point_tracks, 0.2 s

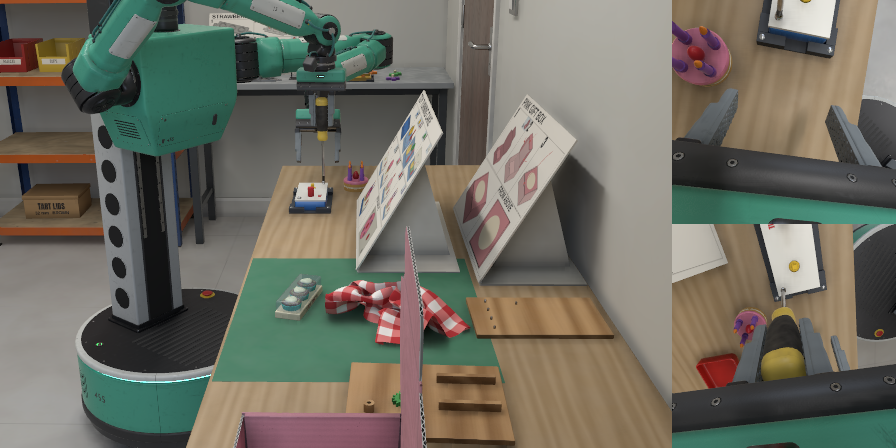R -33 -243 1871, 1 95 33, -100 -2 9, 29. L -46 -168 2006, -1 98 -18, -100 0 3, 85. Base. Camera 582, -1 -94 -34
0: (320.5, 68.0, 1.832)
1: (331.5, 119.7, 1.869)
2: (310.8, 119.4, 1.874)
10: (317.4, 110.6, 2.028)
11: (296.1, 156.4, 2.008)
12: (337.6, 156.4, 2.005)
base: (0.000, 0.000, 0.000)

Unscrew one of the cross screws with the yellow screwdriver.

0: (320.7, 69.8, 1.832)
1: (325.4, 120.9, 1.876)
2: (317.1, 121.6, 1.868)
10: (317.5, 110.6, 2.028)
11: (296.2, 156.3, 2.008)
12: (337.7, 156.4, 2.005)
